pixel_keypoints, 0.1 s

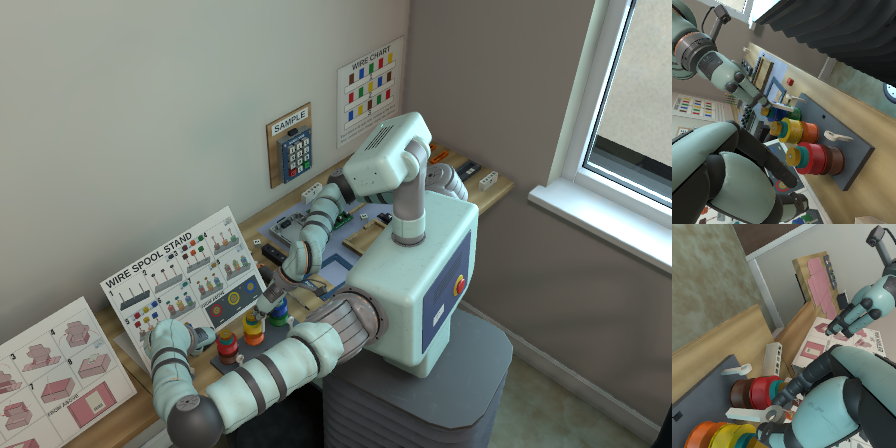R -177 222 1674, -27 51 82, -70 48 -53, 8, tips 13 24 104, 13 52 106, 6 38 53. L -308 287 1569, -27 51 82, -70 48 -53, 1, tips 12 -29 104, 13 -49 105, 5 -36 63. Base. Camera 1441, 0 -74 -67

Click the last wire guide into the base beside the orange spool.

R438623519431649517425656519t501511497i501489497m500500500 L371657500360692499369682501t500499500i499500500m500500500
